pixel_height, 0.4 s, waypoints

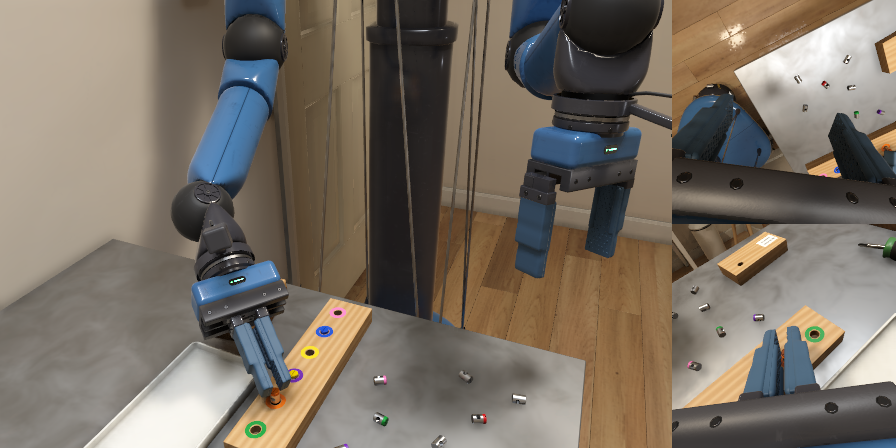R -78 412 410, 42 48 -77, -88 0 -48, 9. L 222 293 454, -4 99 -17, -86 -12 -49, 94. Camera 464, -1 49 87, 100 3 0

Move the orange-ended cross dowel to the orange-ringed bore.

R272384043500500500498 L567251171
